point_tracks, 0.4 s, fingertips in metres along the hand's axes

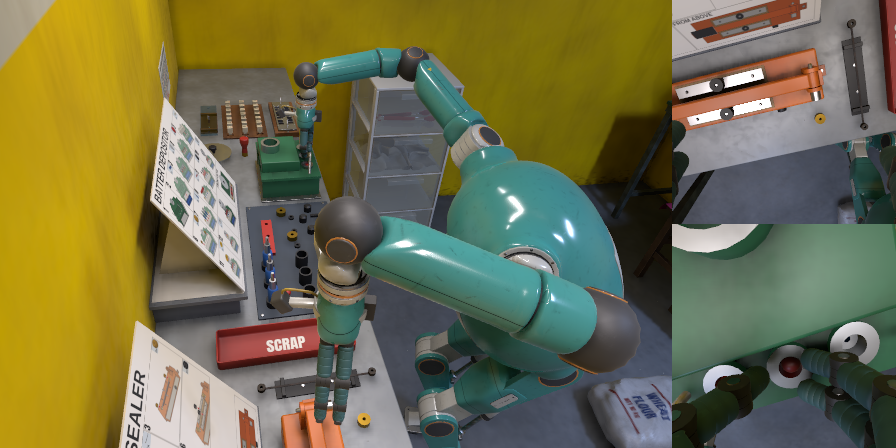R -95 -225 1475, -6 77 64, 7 -63 77, 20, tips 0 -19 146, 12 20 147, -12 17 147. L -2 188 659, -7 77 63, 8 -63 78, 126, tips 0 75 145, 12 -74 147, -12 -74 147. Base. Camera 862, 7 -77 -63
0: (304.8, 113.1, 1.399)
1: (303.2, 152.4, 1.460)
2: (304.7, 145.8, 1.491)
3 thumb: (0.000, -0.019, 0.146)
4 index: (0.012, 0.020, 0.147)
5 middle: (-0.012, 0.017, 0.147)
10: (339.8, 302.0, 0.583)
11: (337.5, 319.3, 0.716)
12: (328.7, 410.9, 0.602)
13 thumb: (0.000, 0.075, 0.145)
14 index: (0.012, -0.074, 0.147)
15 middle: (-0.012, -0.074, 0.147)
base: (0.000, 0.000, 0.000)

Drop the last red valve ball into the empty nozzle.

0: (304.8, 110.9, 1.394)
1: (303.2, 150.8, 1.454)
2: (304.8, 143.6, 1.487)
3 thumb: (0.000, -0.020, 0.146)
4 index: (0.012, 0.019, 0.147)
5 middle: (-0.012, 0.018, 0.147)
10: (339.8, 302.0, 0.583)
11: (337.4, 319.4, 0.716)
12: (328.6, 411.0, 0.602)
